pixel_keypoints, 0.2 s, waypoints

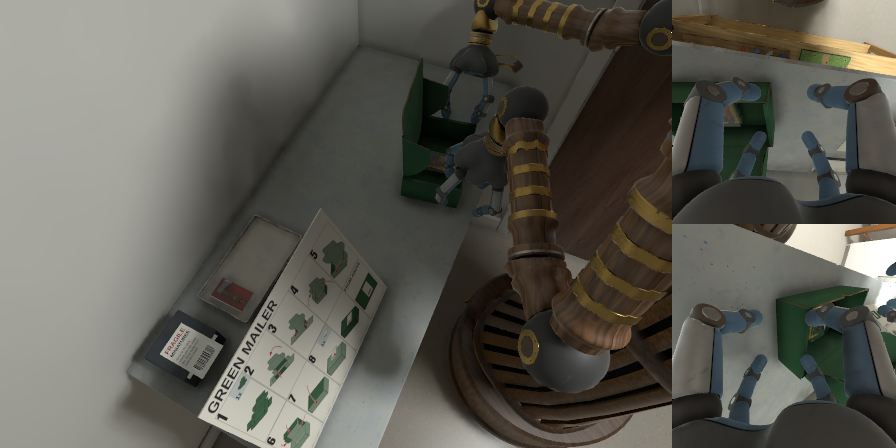R 354 -311 1202, -15 92 37, -87 5 -49, 88, tips 0 -54 179, 53 0 179, 0 53 179, -54 0 179. L 302 -77 1007, -10 45 89, 44 82 -36, 93, tips 0 56 179, 56 0 179, 0 -56 179, -56 0 179. Base. Camera 972, -7 -50 -86

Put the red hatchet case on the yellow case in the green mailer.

R635273503636341504610337508t500500500i491492499m495496500r501500500 L626432486622506484595443490t500500500i499500500m500501500r500500500 B500500500
